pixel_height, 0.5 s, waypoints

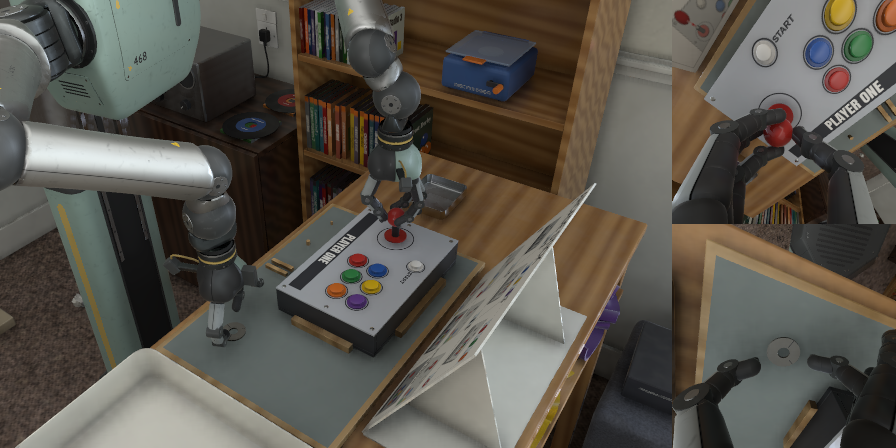R -195 787 781, 1 100 3, 18 -3 98, 48, tips 0 -34 129, 23 102 129, 0 32 131, -23 98 133. L 88 693 959, 0 100 0, -100 0 -6, 30, tips 0 17 144, 23 -7 142, 0 -30 148, -23 -5 142. Base. Camera 819, -1 60 80, 100 2 0

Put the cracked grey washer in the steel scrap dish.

R232330014500500500501t500500500i500500500m500500500r500505495 L392213125500501500514t500510500i500484503m500493499r500485503 B500500500
